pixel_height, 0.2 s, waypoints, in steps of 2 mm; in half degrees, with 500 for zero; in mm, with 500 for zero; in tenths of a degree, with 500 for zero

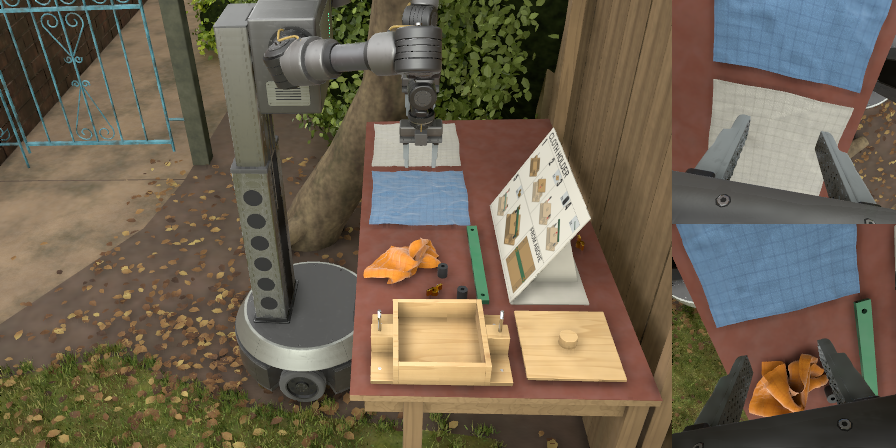R 178 956 1560, 0 100 0, 100 0 -10, 62. L 207 955 1859, 0 100 0, -100 0 10, 62. Base. Camera 1968, -3 59 80, 100 5 0

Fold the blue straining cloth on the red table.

R419167495500499500497 L419117496500500500497 B500500500
